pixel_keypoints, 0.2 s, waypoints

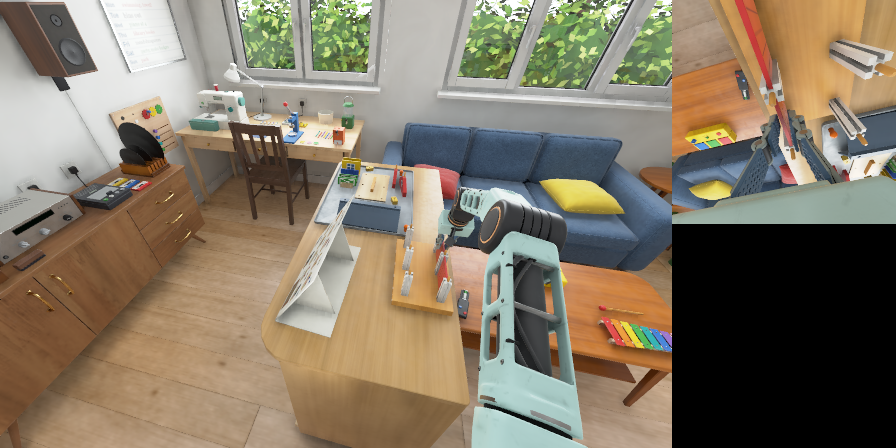R 395 76 991, 8 51 86, -98 -13 18, 17. Base. Camera 811, 0 -77 -63

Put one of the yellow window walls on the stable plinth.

R617497484613523486601521486 B500500500
